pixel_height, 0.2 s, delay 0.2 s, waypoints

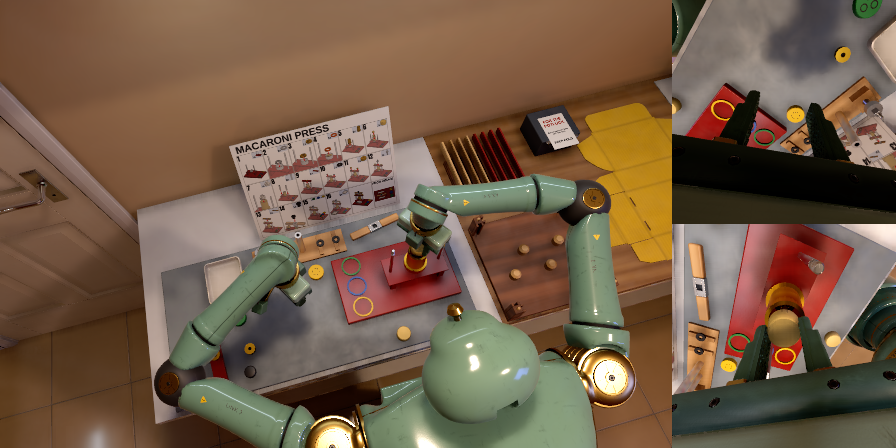R 140 1036 439, -1 100 0, 74 1 -67, 31. L -158 1045 333, 0 100 0, -71 0 71, 50. Base. Camera 1240, -5 90 43, 100 5 0

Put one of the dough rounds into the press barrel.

R418246195500500500488 L291291194500500500500 B500500500
